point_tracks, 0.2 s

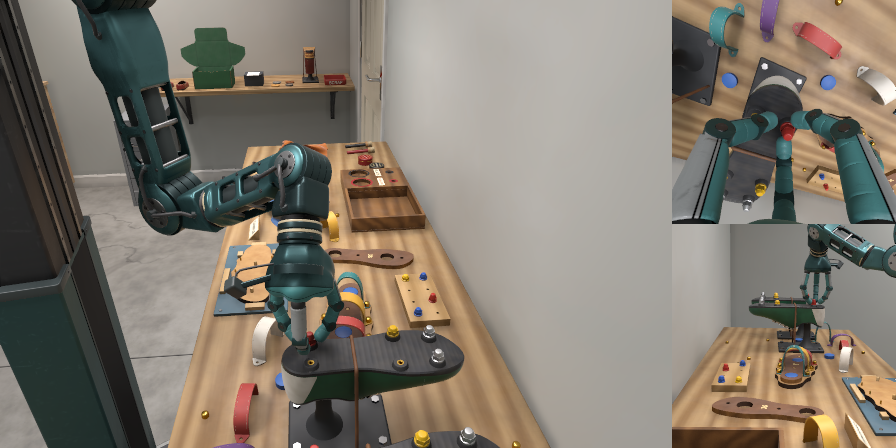R -45 165 692, 2 88 47, 4 -47 88, 22, tips 0 -17 152, 15 9 152, -20 12 154. Camera 654, -2 -88 -47
0: (299.4, 267.2, 0.636)
1: (302.4, 346.4, 0.674)
2: (305.3, 326.8, 0.711)
3: (0.000, -0.017, 0.152)
4: (0.015, 0.009, 0.152)
5: (-0.020, 0.012, 0.154)

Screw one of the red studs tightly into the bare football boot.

0: (305.6, 265.3, 0.645)
1: (309.4, 342.6, 0.684)
2: (308.9, 325.1, 0.718)
3: (0.000, -0.017, 0.153)
4: (0.016, 0.009, 0.152)
5: (-0.014, 0.008, 0.152)
